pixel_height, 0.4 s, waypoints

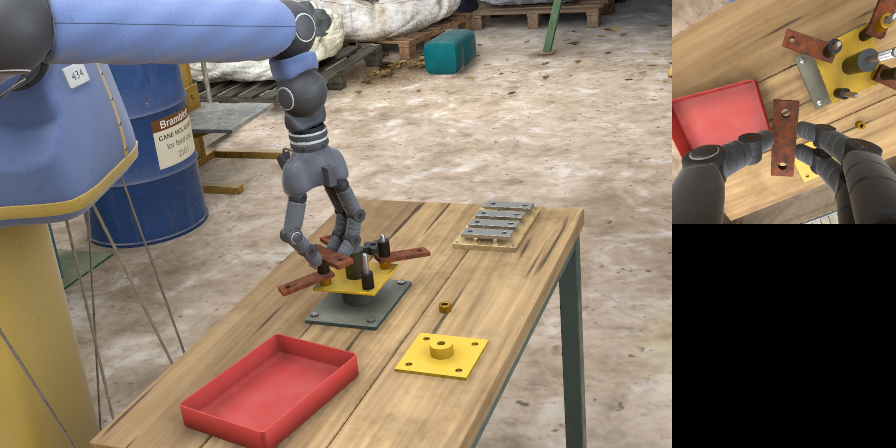R -95 628 1446, 1 100 0, 80 -1 60, 24, tips 0 -24 176, 15 23 177, -15 23 177. Base. Camera 816, -5 37 93, 99 12 0

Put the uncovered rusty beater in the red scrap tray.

R291298143499474501485t500519492i500486495m500483494 B500500500
